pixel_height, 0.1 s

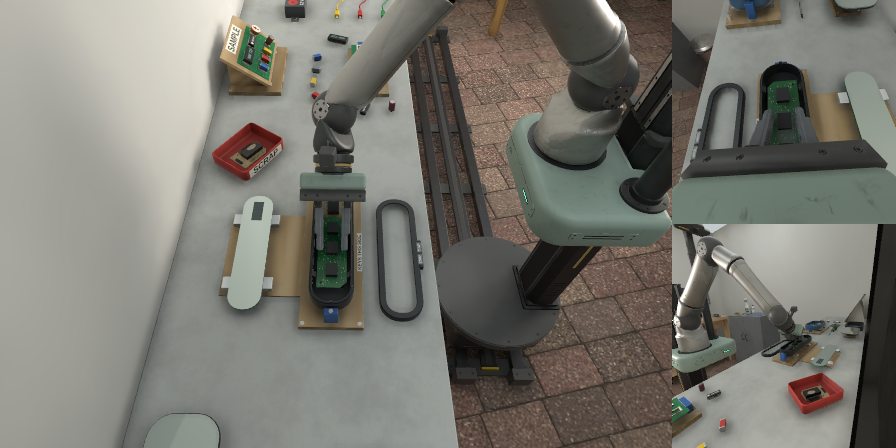R -5 640 430, -2 66 -76, -100 0 2, 31. Camera 709, 0 81 59, 100 0 0

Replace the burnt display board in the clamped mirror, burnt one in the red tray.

R331242068500500500500
